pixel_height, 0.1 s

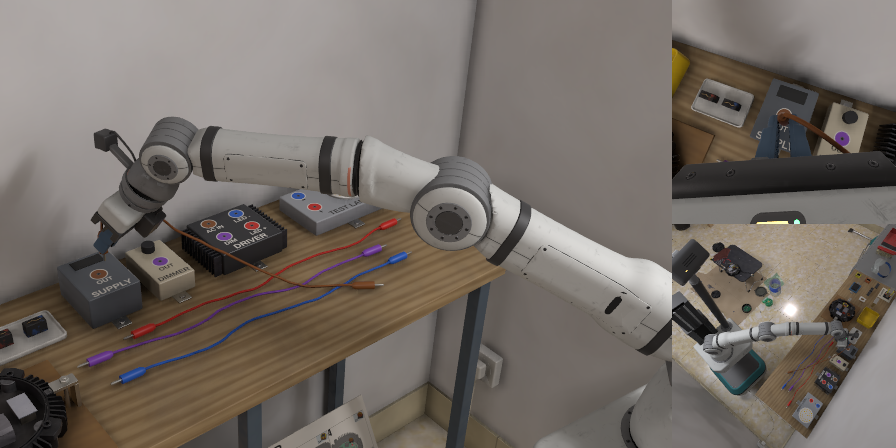R -310 727 1078, -52 82 24, 43 0 90, 11. Camera 850, 2 54 84, 100 -4 0

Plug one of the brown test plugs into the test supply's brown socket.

R105242117500500500489
